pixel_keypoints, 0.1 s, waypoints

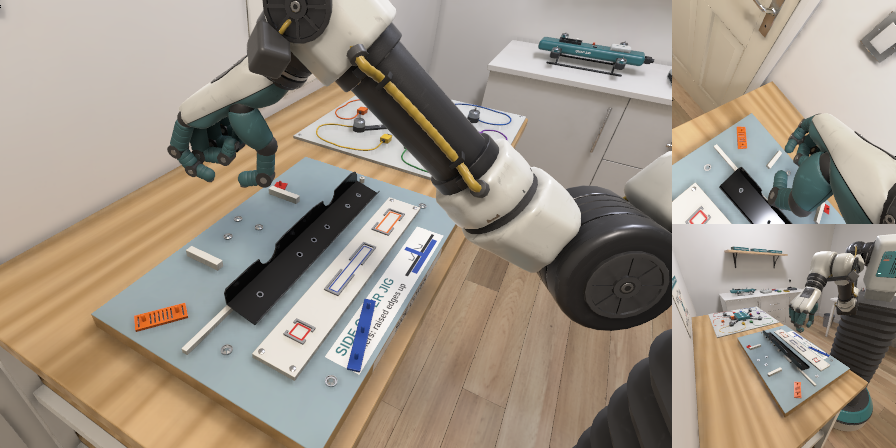R -115 -42 460, -4 80 60, -98 -16 15, 14, tips 17 26 106, 17 68 108, 6 43 74, -10 40 66, -21 39 59. Base. Camera 459, 4 -79 -61

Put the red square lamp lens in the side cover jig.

R377272499409445499376437500t500501499i500500500m500501500r500500500l500500499 B547514502
